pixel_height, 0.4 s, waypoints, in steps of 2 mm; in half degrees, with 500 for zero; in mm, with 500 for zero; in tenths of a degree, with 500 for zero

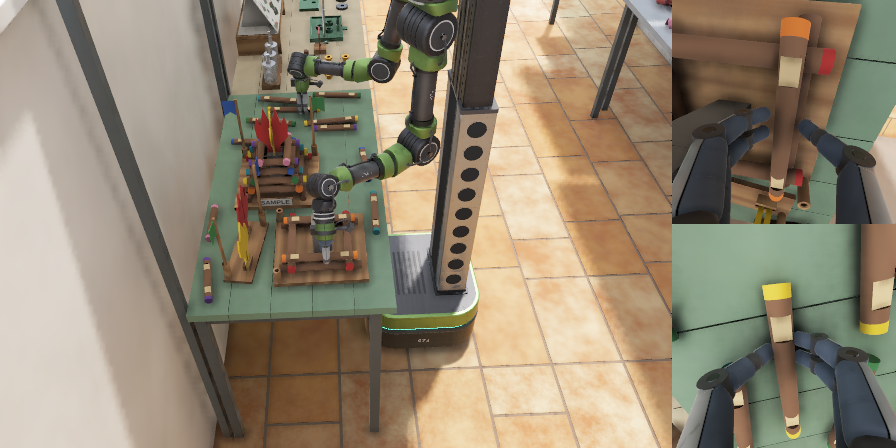R -186 1366 2055, -1 99 -10, -6 -10 -99, 18, tips 0 -18 144, 12 17 146, -12 17 146. L -81 1310 1189, -2 99 11, 4 11 -99, 30, tips 0 24 146, 12 -23 146, -12 -23 147. Base. Camera 2203, -3 71 71, 100 4 0

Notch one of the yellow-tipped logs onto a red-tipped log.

R303107420500500500485t500521491i500484494m500483493 L343252462499487499499t500500500i500500500m500500500 B500500500
